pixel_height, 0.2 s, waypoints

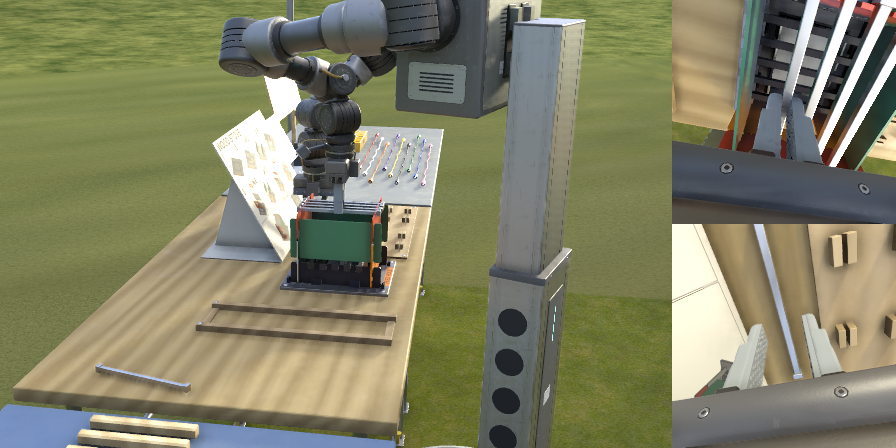R -49 656 2083, 0 100 0, 99 0 -15, 34. L 12 531 1781, 0 100 0, 15 0 99, 7. Base. Camera 708, 0 31 95, 100 -1 0

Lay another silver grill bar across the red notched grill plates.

R314219052 L338207177500500500493
